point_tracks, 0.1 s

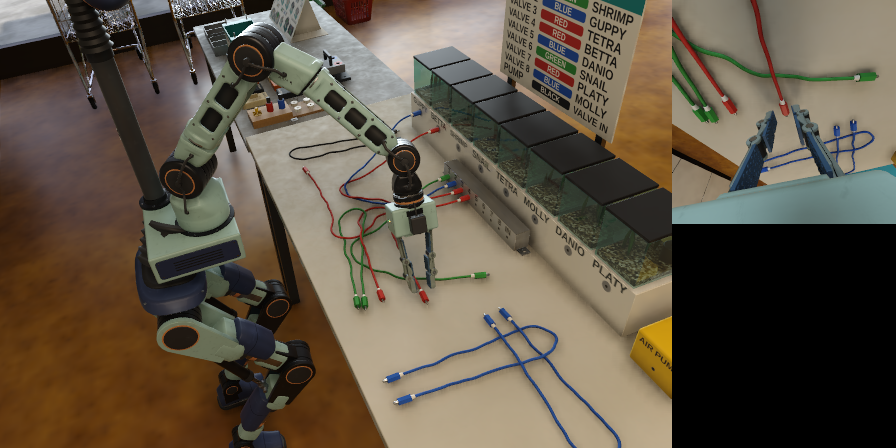R 187 123 1213, 19 92 33, 96 -24 12, 30. Base. Camera 929, -10 -77 -63
0: (412.4, 228.8, 1.173)
1: (409.3, 281.8, 1.210)
2: (430.7, 276.2, 1.216)
base: (0.000, 0.000, 0.000)

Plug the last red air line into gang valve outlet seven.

0: (413.3, 230.0, 1.176)
1: (410.0, 282.9, 1.213)
2: (431.4, 277.4, 1.219)
